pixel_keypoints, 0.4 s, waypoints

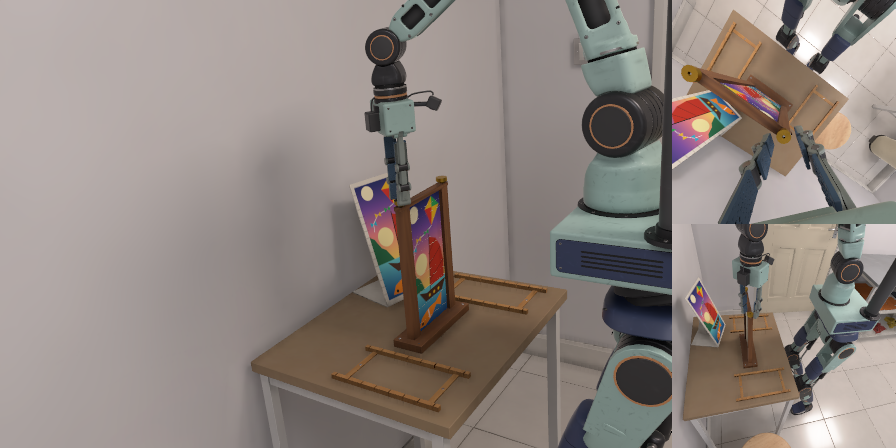R 125 -65 1264, 12 94 32, 23 29 -93, 39. Base. Camera 703, -12 -94 -32

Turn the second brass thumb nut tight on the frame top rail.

R547321471
